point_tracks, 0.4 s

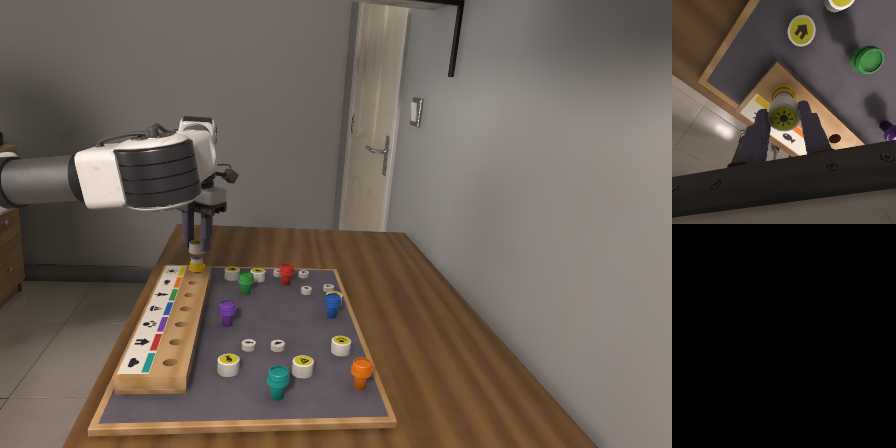R -286 39 1047, -8 95 29, 90 20 -40, 32. Base. Camera 459, 9 -96 -28
0: (196.5, 185.0, 1.013)
1: (186.3, 239.1, 1.058)
2: (206.2, 244.5, 1.037)
base: (0.000, 0.000, 0.000)

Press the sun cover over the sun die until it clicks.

0: (196.2, 194.5, 1.018)
1: (192.1, 249.6, 1.057)
2: (199.7, 251.7, 1.049)
